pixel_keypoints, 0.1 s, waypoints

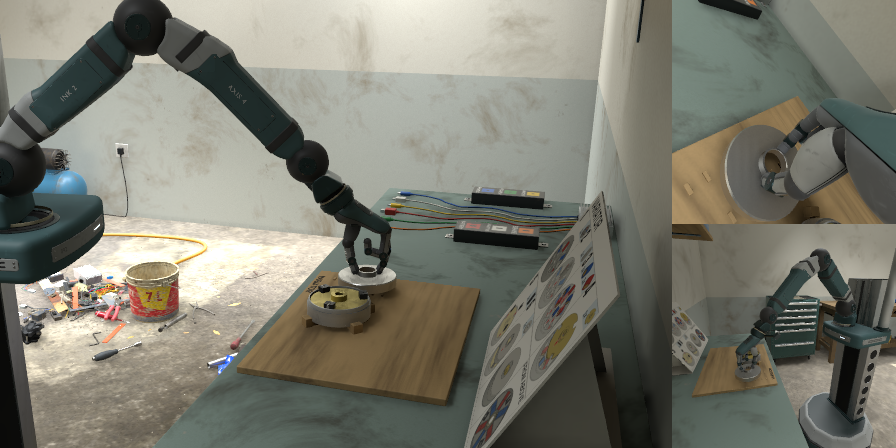R 61 81 1395, -1 95 30, 100 -1 4, 18, tips 15 23 124, 15 67 125, 7 44 65. Base. Camera 1382, 0 -95 -31

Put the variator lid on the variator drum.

R527453479520546480533546479t502517496i503485496m500500499 B500500500
